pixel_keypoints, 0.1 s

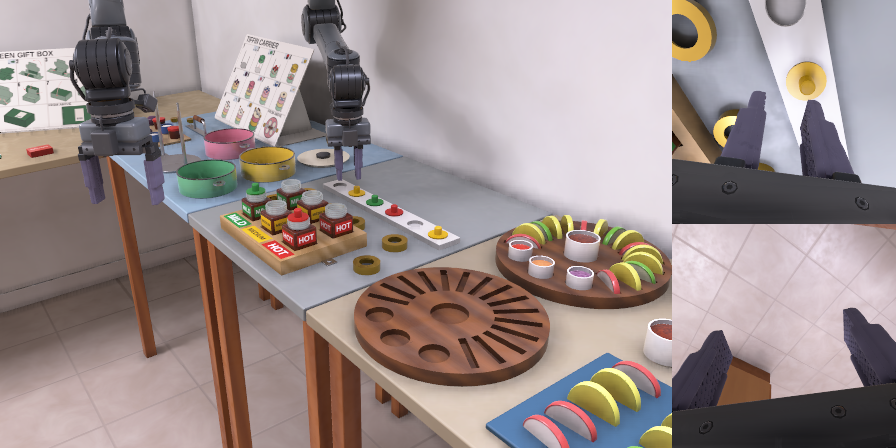R -337 -47 1028, 5 93 38, 98 2 -18, 94. L 29 -116 1455, 2 91 42, 99 -7 9, 32. Base. Camera 573, -3 -91 -42

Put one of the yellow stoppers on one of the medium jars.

R279346500 L519350510530424509508426509 B500500500
